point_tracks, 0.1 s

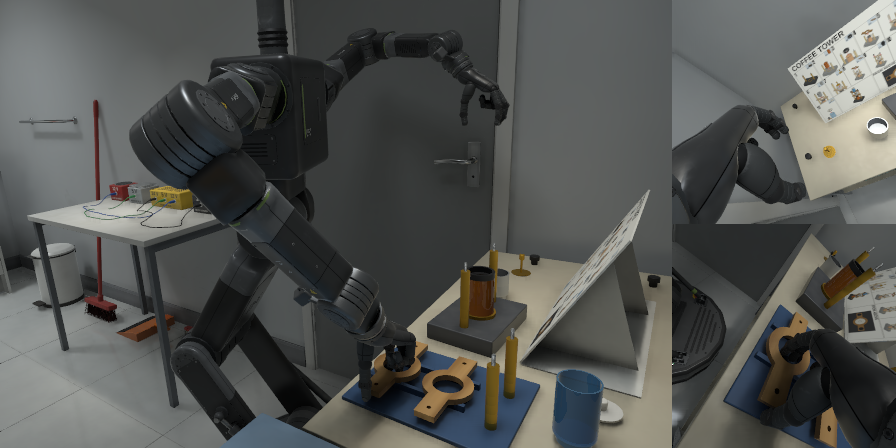R 77 263 805, 6 96 26, 59 -24 77, 78, tips 15 0 125, 24 93 126, 6 93 125, -10 40 66, -22 40 59. L 383 -274 1243, 5 96 26, -86 -9 50, 70, tips 15 -4 124, 24 -89 126, 6 -90 126, -10 -40 66, -22 -39 59. Base. Camera 503, -5 -96 -27
0: (378.1, 312.9, 0.773)
1: (364.8, 392.0, 0.767)
2: (394.4, 363.5, 0.842)
3: (0.015, 0.000, 0.125)
4: (0.024, 0.093, 0.126)
5: (0.006, 0.093, 0.125)
6: (-0.010, 0.040, 0.066)
7: (-0.022, 0.040, 0.059)
10: (481.8, 71.6, 1.211)
11: (463.4, 119.6, 1.265)
12: (498.1, 118.9, 1.220)
13: (0.015, -0.004, 0.124)
14: (0.024, -0.089, 0.126)
15: (0.006, -0.090, 0.126)
16: (-0.010, -0.040, 0.066)
17: (-0.022, -0.039, 0.059)
base: (0.000, 0.000, 0.000)

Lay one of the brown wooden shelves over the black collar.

0: (378.2, 312.8, 0.773)
1: (366.0, 390.8, 0.770)
2: (393.6, 364.3, 0.840)
3: (0.015, 0.003, 0.125)
4: (0.024, 0.089, 0.126)
5: (0.006, 0.088, 0.125)
6: (-0.010, 0.041, 0.066)
7: (-0.021, 0.040, 0.059)
10: (481.8, 71.6, 1.211)
11: (463.3, 119.6, 1.266)
12: (498.1, 118.9, 1.220)
16: (-0.010, -0.040, 0.065)
17: (-0.021, -0.039, 0.059)
